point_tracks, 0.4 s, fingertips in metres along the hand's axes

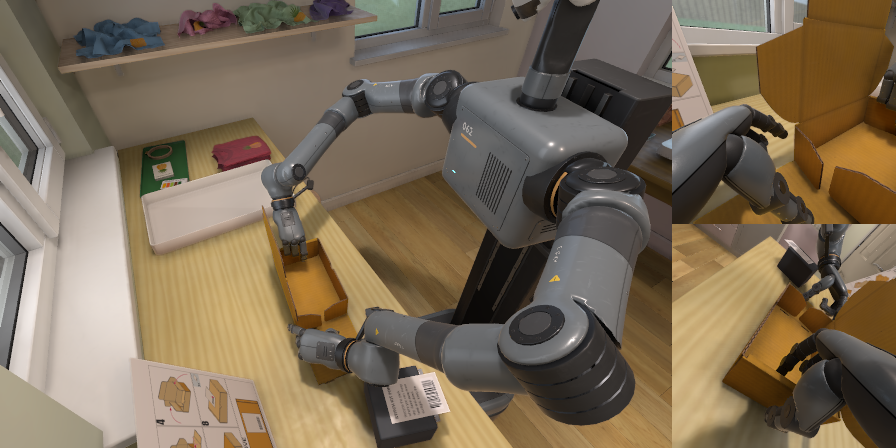R -111 80 993, 0 73 68, 30 65 -70, 22, tips 17 19 123, 26 72 125, 6 43 69, -13 40 66. L -54 257 812, -17 13 98, 98 9 16, 62, tips 16 7 124, 28 -99 125, 6 -44 75, -13 -41 66. Base. Camera 783, -2 -73 -69
0: (293.3, 219.9, 0.912)
1: (295.1, 245.5, 1.008)
2: (298.3, 255.8, 0.979)
3 thumb: (0.017, 0.019, 0.123)
4 index: (0.026, 0.072, 0.125)
5 middle: (0.006, 0.043, 0.069)
6 ring: (-0.013, 0.040, 0.066)
10: (318.0, 342.6, 0.694)
11: (329.1, 332.8, 0.818)
12: (294.6, 331.5, 0.805)
13 thumb: (0.016, 0.007, 0.124)
14 index: (0.028, -0.099, 0.125)
15 middle: (0.006, -0.044, 0.075)
16 ring: (-0.013, -0.041, 0.066)
base: (0.000, 0.000, 0.000)

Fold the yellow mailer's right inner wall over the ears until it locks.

0: (293.6, 223.7, 0.920)
1: (296.1, 248.4, 1.017)
2: (299.5, 259.0, 0.987)
3 thumb: (0.017, 0.019, 0.124)
5 middle: (0.006, 0.048, 0.086)
10: (316.9, 344.5, 0.694)
11: (328.3, 334.3, 0.818)
12: (293.6, 333.1, 0.805)
13 thumb: (0.017, 0.007, 0.124)
14 index: (0.029, -0.099, 0.125)
